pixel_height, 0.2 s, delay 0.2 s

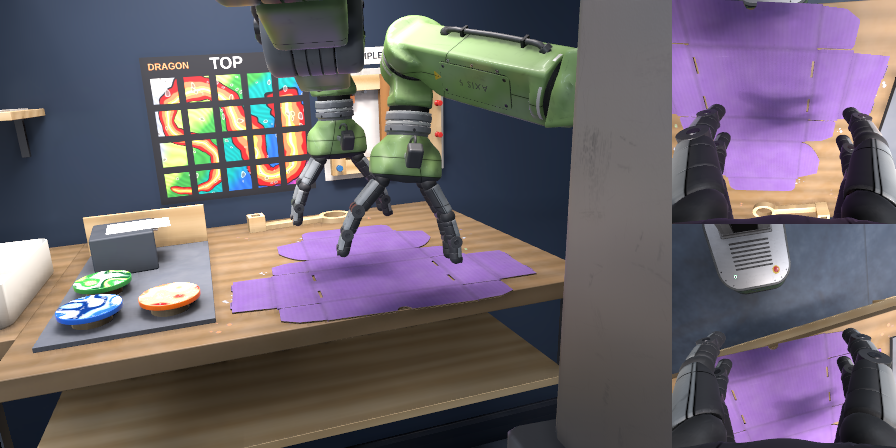R 70 215 654, -12 98 -14, -99 -13 -1, 126, tips 18 -74 147, 18 74 147, -18 74 147, -18 -74 147. L -4 200 822, 0 100 0, -98 0 -18, 126, tips 18 74 147, 18 -74 147, -18 -74 147, -18 74 147. Base. Camera 320, -2 26 97, 100 6 0

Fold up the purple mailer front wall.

R418234118501484488500t500500500i500500500m500500500r500500500 L340209120i500500500m500500500 B500500500
